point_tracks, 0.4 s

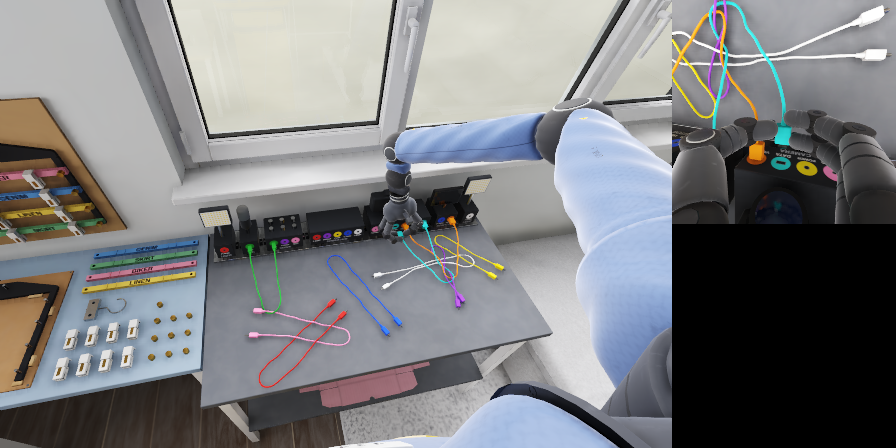R 232 46 1168, 17 72 67, -96 27 -5, 9, tips 0 -19 159, 15 9 161, -15 17 161. Base. Head -16 49. Camera 961, 3 -66 -75
0: (399.0, 210.9, 1.087)
1: (404.0, 234.9, 1.169)
2: (396.2, 237.1, 1.167)
3: (0.000, -0.019, 0.159)
4: (0.015, 0.009, 0.161)
5: (-0.015, 0.017, 0.161)
base: (0.000, 0.000, 0.000)
head: (-0.284, 0.851)

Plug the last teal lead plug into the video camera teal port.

0: (398.8, 210.8, 1.091)
1: (402.6, 234.9, 1.172)
2: (397.3, 236.5, 1.171)
3: (0.000, -0.004, 0.151)
4: (0.015, -0.004, 0.154)
5: (-0.015, 0.004, 0.155)
